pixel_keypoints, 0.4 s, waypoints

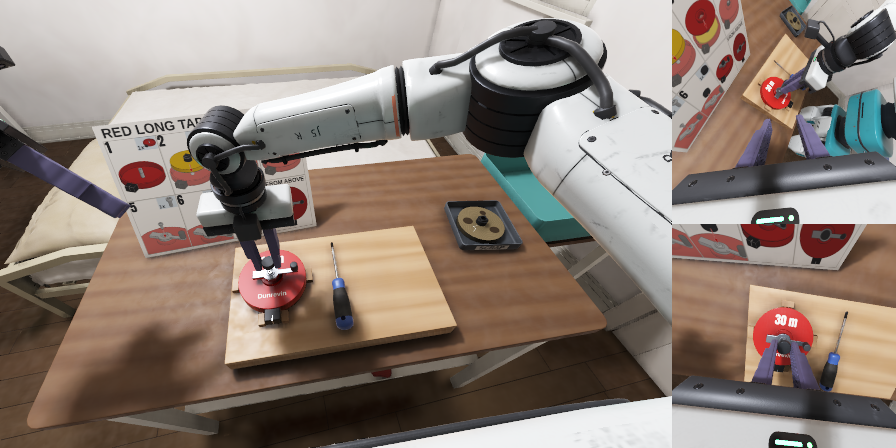R -129 70 517, 1 65 76, 99 -13 10, 24. L -326 -25 405, 69 56 46, 55 2 -84, 46. Base. Head -8 50. Camera 1344, 0 -64 -77

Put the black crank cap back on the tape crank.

R418503532426563529437562524 L181391499277472499283474499 B500500500
